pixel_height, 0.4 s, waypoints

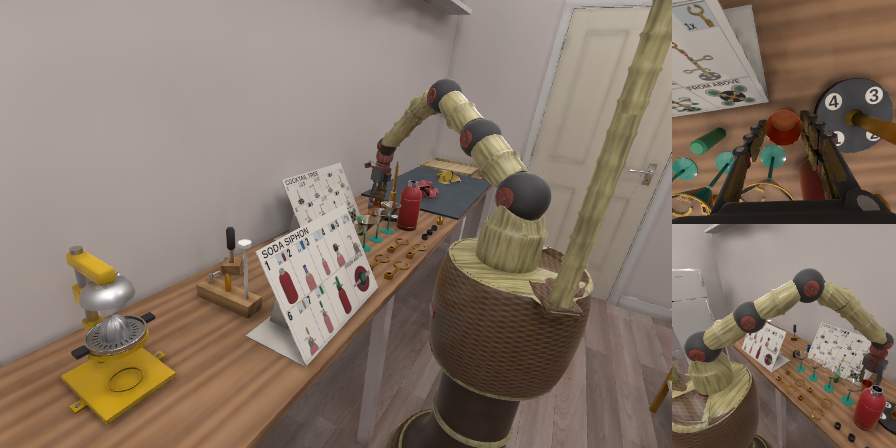R 220 555 1583, -8 99 7, 63 0 77, 54. Base. Camera 652, 3 39 92, 100 -7 0

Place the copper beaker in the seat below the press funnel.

R373185190500498500495 B500500500
